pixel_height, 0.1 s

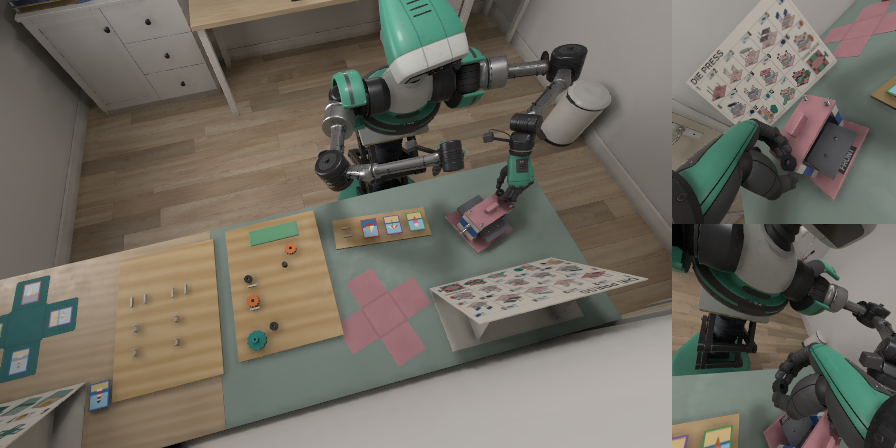R 278 818 576, 0 100 0, 38 0 92, 16, tips 15 32 124, 24 62 125, 6 63 125, -10 43 56, -22 42 51. L 497 897 537, 0 100 1, -7 -1 100, 28, tips 16 -25 124, 24 -68 126, 6 -68 125, -10 -40 66, -22 -39 59. Base. Camera 1021, -3 90 43, 100 4 0

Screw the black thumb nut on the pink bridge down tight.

R436168203500500500485t502524491i498488496m500489496r500499500l500500500 L500191124499445499500t500500500i500499500m500501500r500500500l500500500 B500500500
